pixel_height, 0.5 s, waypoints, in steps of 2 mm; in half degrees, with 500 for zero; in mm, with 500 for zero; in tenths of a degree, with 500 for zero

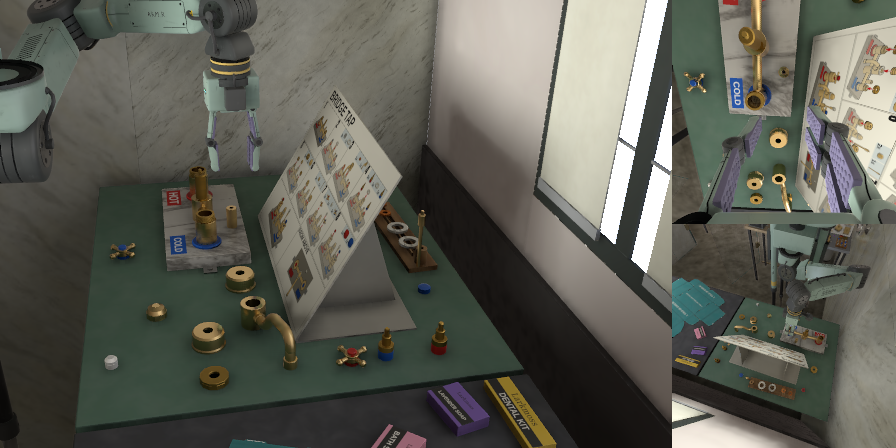R -161 514 1218, 0 100 0, 96 0 27, 51. Base. Camera 1456, 1 46 89, 100 -2 0

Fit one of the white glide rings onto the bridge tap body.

R324083532500501500500 B500500500
